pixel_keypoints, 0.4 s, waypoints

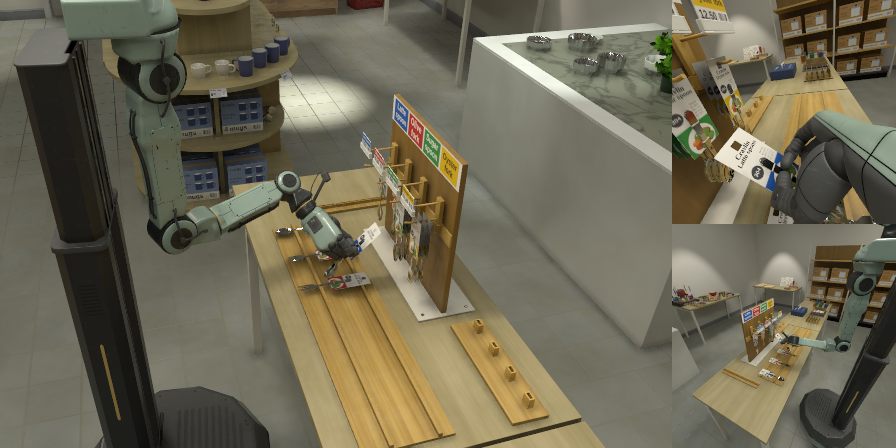R 53 73 1822, 67 52 52, 18 57 -80, 0, tips 22 43 129, 25 67 130, 8 54 76, -14 51 68. Base. Camera 1201, 2 -83 -55

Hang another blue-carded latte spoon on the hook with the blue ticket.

R480483533515498526517504527t501506497i501495497m500499501r500499501 B500500500
